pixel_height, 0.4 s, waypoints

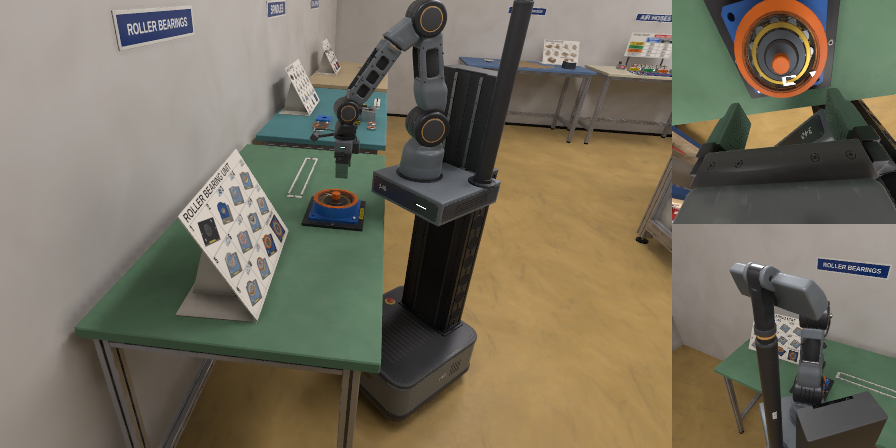R 48 507 1289, 1 100 0, 11 0 99, 94. Base. Camera 677, 2 49 87, 100 -5 0

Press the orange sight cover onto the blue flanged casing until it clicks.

done
